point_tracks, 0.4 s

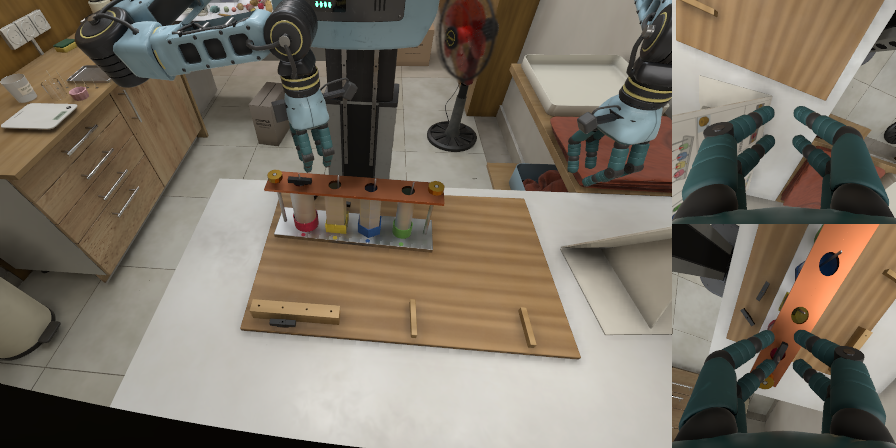R -41 -126 638, 10 67 73, 32 68 -66, 19, tips 19 -17 131, 19 18 131, -19 18 131, -19 -18 131. L 448 -94 591, 4 64 76, -27 -73 63, 19, tips 19 18 131, 19 -18 131, -19 -18 131, -19 18 131. Base. Camera 608, -4 -65 -76
0: (302.6, 96.3, 0.549)
1: (310.4, 150.8, 0.651)
2: (316.2, 162.1, 0.625)
3: (0.019, -0.017, 0.131)
4: (0.019, 0.018, 0.131)
5: (-0.019, 0.018, 0.131)
6: (-0.019, -0.018, 0.131)
10: (633.8, 107.2, 0.499)
11: (582.0, 162.4, 0.603)
12: (598.5, 176.4, 0.578)
13: (0.019, 0.018, 0.131)
14: (0.019, -0.018, 0.131)
15: (-0.019, -0.018, 0.131)
16: (-0.019, 0.018, 0.131)
base: (0.000, 0.000, 0.000)

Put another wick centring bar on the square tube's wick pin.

0: (301.9, 102.0, 0.640)
1: (306.3, 151.6, 0.737)
2: (318.3, 158.1, 0.715)
3: (0.019, -0.017, 0.130)
4: (0.019, 0.019, 0.132)
10: (633.4, 106.8, 0.499)
11: (581.7, 162.1, 0.603)
12: (598.2, 176.0, 0.579)
15: (-0.019, -0.019, 0.131)
